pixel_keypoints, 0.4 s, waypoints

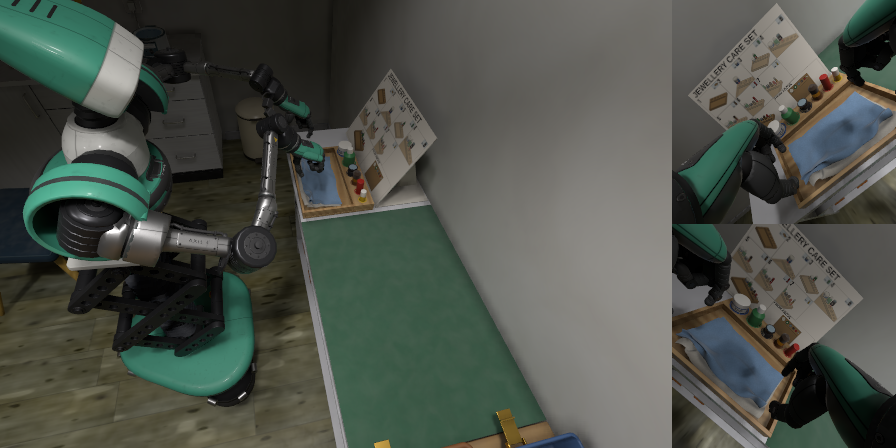R -79 -162 1086, -4 64 77, 93 -27 27, 25, tips 15 19 124, 15 75 125, 6 43 74, -10 40 65, -21 39 59. L -121 -300 1195, -3 65 76, -100 5 -8, 25, tips 15 -19 124, 15 -75 125, 6 -43 74, -10 -40 65, -21 -39 59. Base. Camera 863, 5 -65 -76

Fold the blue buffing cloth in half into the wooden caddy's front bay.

R460370470456422473466418471t500501500i500500500m500500500r500500501l500500500 L447309487445358488455359488t500500500i501501500m500500500r500500500l500500501 B500500500
